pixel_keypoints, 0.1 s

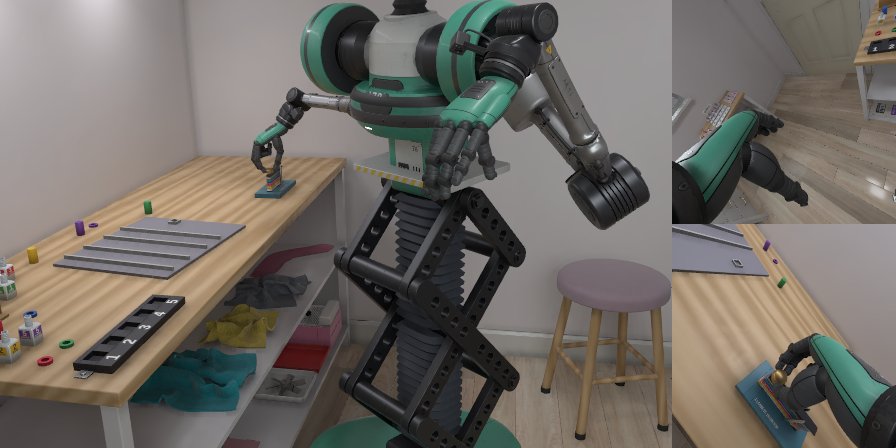R -200 -168 2116, 4 95 32, -99 9 -12, 18, tips 14 31 123, 24 63 125, 6 64 125, -10 41 62, -21 40 56. L 167 -59 945, 4 95 31, 79 -22 58, 96, tips 15 12 123, 21 -106 124, 4 -106 125, -13 -107 122, -28 -104 102. Base. Camera 576, -4 -95 -31

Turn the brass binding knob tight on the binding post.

R430356499436415496430415502t502510497i499495499m500494498r500500497l500500499 L624297500 B500500500
